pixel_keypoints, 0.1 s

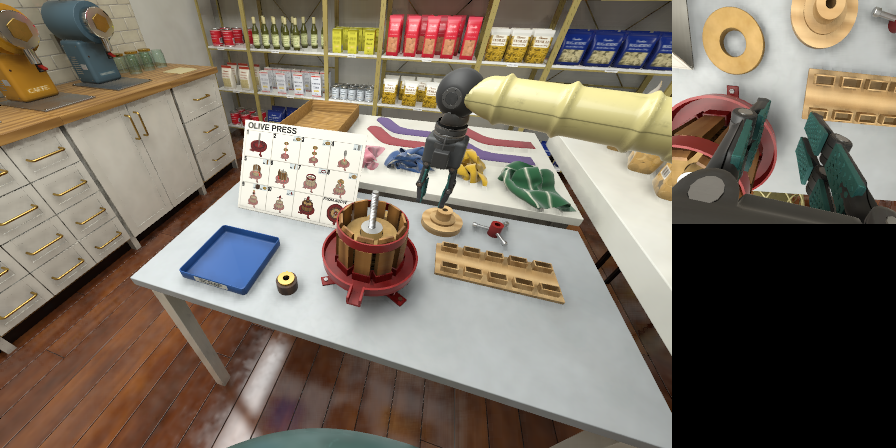R 238 -73 677, 0 77 64, 87 31 -38, 41. Head 11 40. Camera 1353, 0 -77 -64

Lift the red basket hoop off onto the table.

R600385429577453436600463436 E501500
